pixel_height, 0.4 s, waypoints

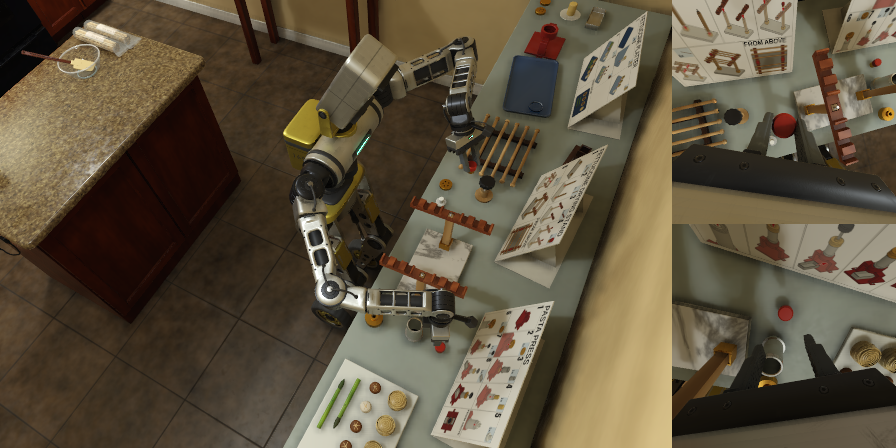R 155 1436 511, -1 100 0, -3 0 -100, 55. L 297 1248 972, 24 91 -34, -82 0 -57, 31. Base. Camera 1572, -8 84 53, 100 10 0

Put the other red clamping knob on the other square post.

R442338099499470500500 L471164325500500500469 B500500500
